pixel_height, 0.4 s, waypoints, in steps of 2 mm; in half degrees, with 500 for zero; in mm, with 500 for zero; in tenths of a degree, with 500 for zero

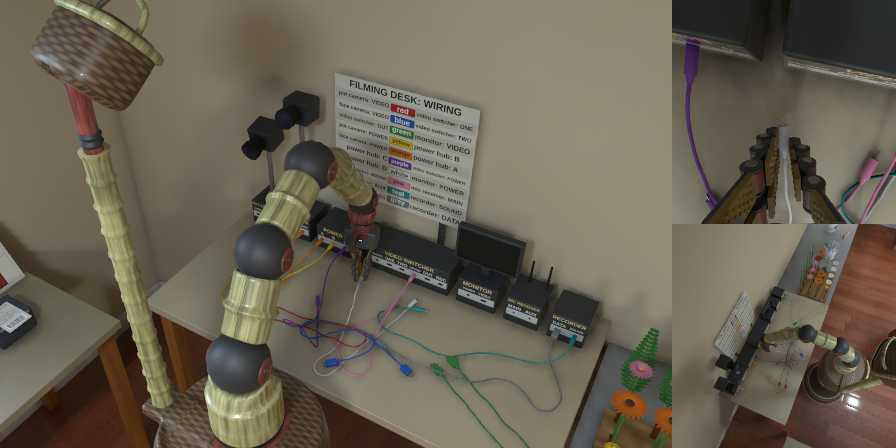R 59 1359 1455, 0 100 0, 95 0 -30, 11. Base. Camera 2271, -1 63 78, 100 1 0

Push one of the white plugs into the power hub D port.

R351259462499520501489 B500500500
